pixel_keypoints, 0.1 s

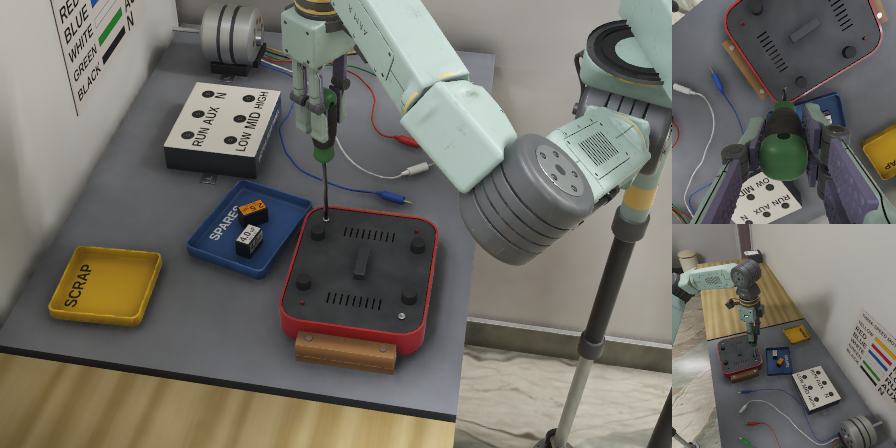R -14 -133 1116, 0 73 68, -69 50 -53, 31. Base. Camera 886, 0 -73 -68

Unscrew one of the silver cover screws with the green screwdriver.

R485211501491333495483346508 B500500500
